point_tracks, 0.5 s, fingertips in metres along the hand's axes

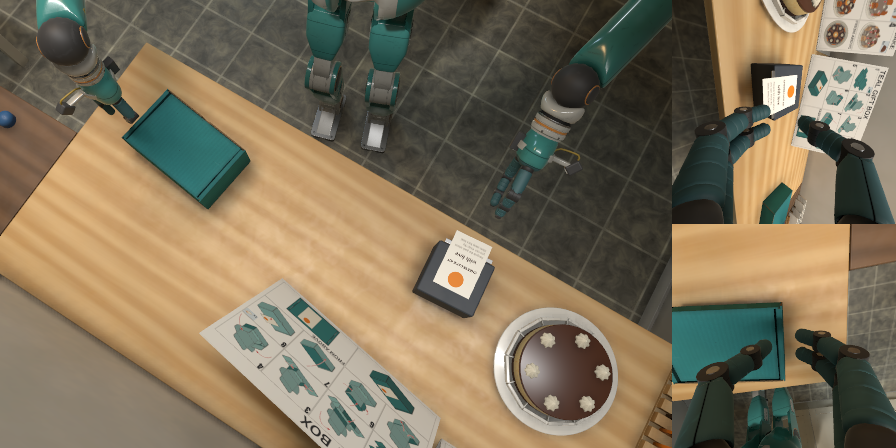R -425 -223 1046, -2 25 97, -78 -61 14, 25, tips 0 -22 146, 12 20 147, -12 20 147. L 303 -34 968, -37 82 45, -29 36 -89, 30, tips 0 24 145, 12 -23 147, -12 -23 146. Base. Camera 1105, -1 -21 -98
0: (94.0, 78.9, 0.930)
1: (128.2, 116.7, 1.043)
2: (111.6, 103.5, 1.049)
3 thumb: (0.000, -0.022, 0.146)
4 index: (0.012, 0.020, 0.147)
5 middle: (-0.012, 0.020, 0.147)
10: (536.2, 146.9, 0.915)
11: (500.7, 209.2, 0.946)
12: (501.0, 200.3, 0.990)
13 thumb: (0.000, 0.024, 0.145)
14 index: (0.012, -0.023, 0.147)
15 middle: (-0.012, -0.023, 0.146)
base: (0.000, 0.000, 0.000)

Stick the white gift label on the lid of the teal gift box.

0: (94.1, 78.8, 0.930)
1: (128.3, 116.7, 1.042)
2: (111.6, 103.4, 1.049)
4 index: (0.012, 0.021, 0.147)
5 middle: (-0.012, 0.021, 0.147)
10: (522.9, 156.6, 0.963)
11: (490.0, 215.8, 0.994)
12: (490.6, 206.8, 1.039)
14 index: (0.012, -0.024, 0.147)
15 middle: (-0.012, -0.024, 0.147)
